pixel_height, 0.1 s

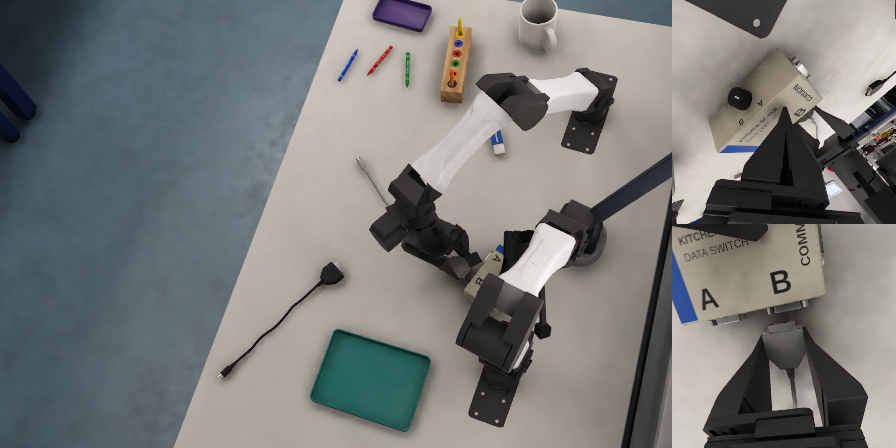R 14 1630 640, 26 94 -22, -64 -1 -77, 39. L 82 1599 584, -52 82 24, -85 -53 -5, 0. Camera 1658, -13 90 41, 99 14 0

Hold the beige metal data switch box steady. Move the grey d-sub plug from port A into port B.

R461269029499499501490 L498286059500500500500
